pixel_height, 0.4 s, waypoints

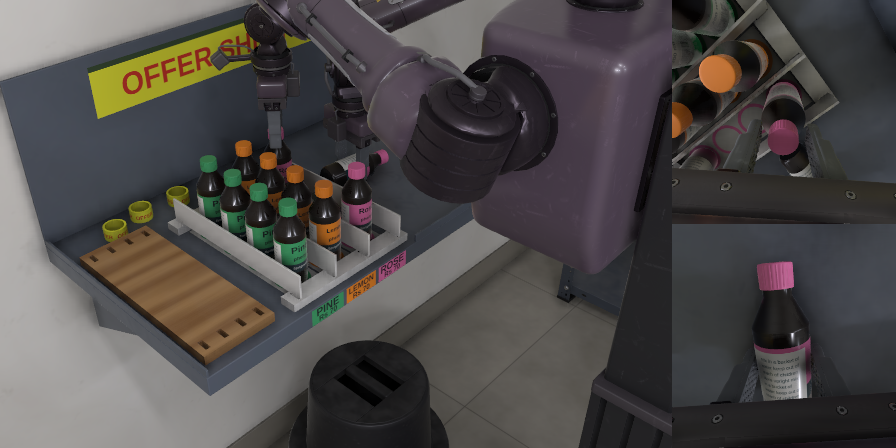R 16 717 1259, 0 100 0, 62 0 -78, 48. L -117 612 1201, -1 100 0, -2 0 100, 42. Base. Camera 743, -1 56 83, 100 2 0

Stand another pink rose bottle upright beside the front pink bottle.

R351161043498496502494 L274117161500502500500 B500500500
